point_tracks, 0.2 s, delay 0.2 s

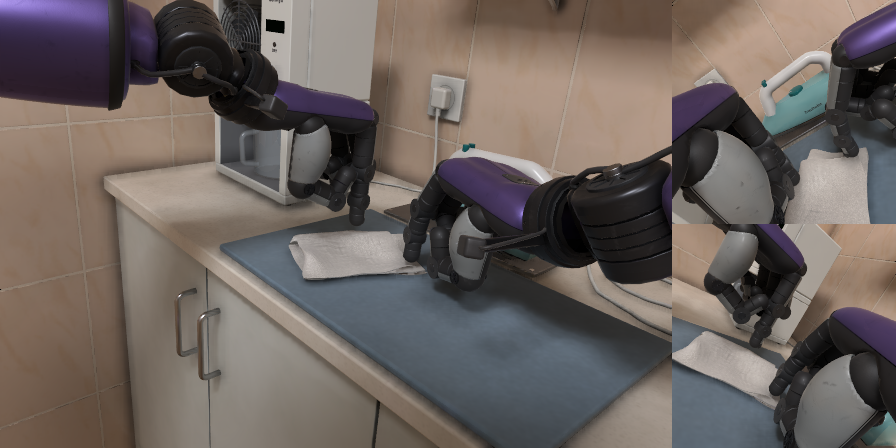R 124 54 784, -31 60 74, -12 -79 60, 0, tips 37 77 140, 37 104 219, 11 76 130, -17 70 116, -39 68 105. L 27 -18 841, 22 83 51, -71 49 -50, 0, tips 37 -77 140, 30 -83 218, 10 -76 130, -18 -70 115, -39 -68 104. Camera 1204, 7 -93 -37
0: (464.2, 208.9, 0.695)
1: (424.9, 267.7, 0.778)
2: (421.9, 255.8, 0.789)
3: (0.037, 0.077, 0.140)
4: (0.037, 0.104, 0.219)
5: (0.011, 0.076, 0.130)
6: (-0.017, 0.070, 0.116)
7: (-0.039, 0.068, 0.105)
10: (335.3, 138.8, 0.781)
11: (348.1, 214.5, 0.836)
12: (357.3, 208.1, 0.847)
13: (0.037, -0.077, 0.140)
14: (0.030, -0.083, 0.218)
15: (0.010, -0.076, 0.130)
16: (-0.018, -0.070, 0.115)
17: (-0.039, -0.068, 0.104)

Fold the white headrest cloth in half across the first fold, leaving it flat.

0: (463.9, 211.5, 0.696)
1: (424.6, 270.0, 0.779)
2: (421.5, 258.1, 0.791)
5: (0.010, 0.076, 0.130)
6: (-0.018, 0.071, 0.116)
10: (342.6, 141.9, 0.784)
11: (355.5, 216.3, 0.842)
12: (364.5, 209.8, 0.852)
13: (0.037, -0.078, 0.141)
14: (0.030, -0.084, 0.218)
